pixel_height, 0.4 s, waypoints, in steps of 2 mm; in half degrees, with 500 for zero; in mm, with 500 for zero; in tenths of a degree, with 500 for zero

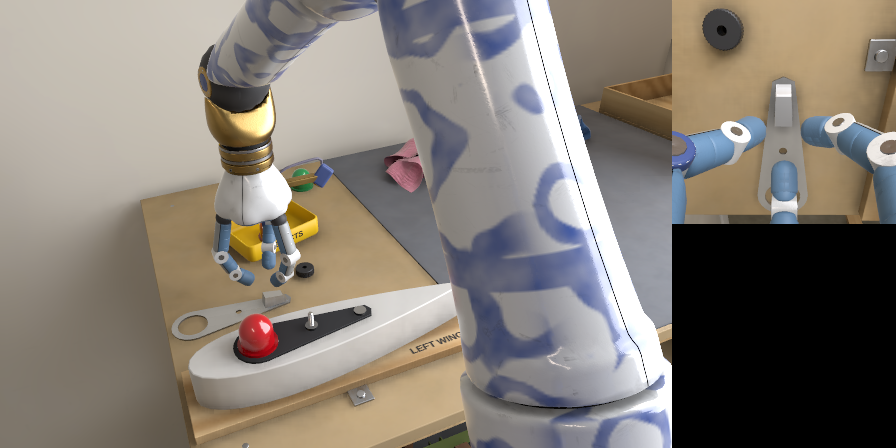R -113 408 564, 0 100 0, -14 0 -99, 27, tips 0 -22 147, 18 10 147, -18 11 146. Base. Camera 1306, -3 52 85, 100 5 0

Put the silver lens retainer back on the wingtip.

R265283438500501500502t500500500i501500500m499500501 B500500500
